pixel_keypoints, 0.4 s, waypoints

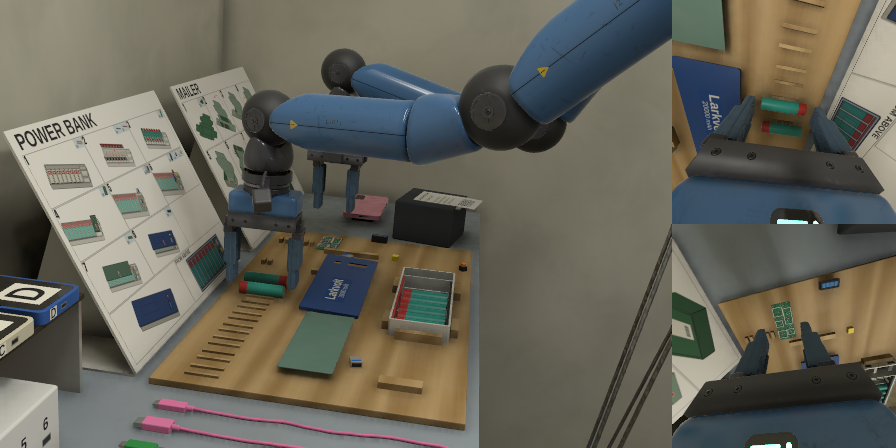R -3 -38 1408, -7 96 28, 97 13 -20, 46. L -104 72 1155, -7 96 28, -98 -11 15, 78. Base. Camera 435, 7 -96 -28

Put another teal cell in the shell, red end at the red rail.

R502364500479463500516470500 L430459502393574501460587502 B500500500
